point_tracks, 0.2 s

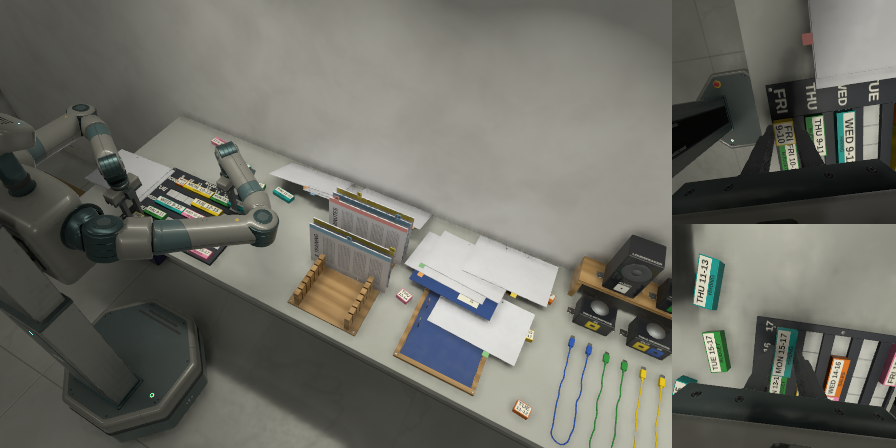R -380 -80 1779, -1 63 77, -48 67 -56, 35. L -762 -33 1735, -2 63 78, 48 -68 56, 35. Base. Camera 1387, 2 -63 -77
0: (232.6, 180.7, 1.686)
1: (241.7, 197.9, 1.794)
2: (233.3, 207.0, 1.763)
10: (123.8, 192.9, 1.642)
11: (139.7, 209.6, 1.751)
12: (129.2, 219.2, 1.720)
base: (0.000, 0.000, 0.000)

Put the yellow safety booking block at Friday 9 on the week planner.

0: (232.6, 180.7, 1.686)
1: (241.0, 198.7, 1.791)
2: (234.0, 206.2, 1.766)
10: (124.8, 194.4, 1.648)
11: (137.3, 214.0, 1.746)
12: (133.5, 217.5, 1.735)
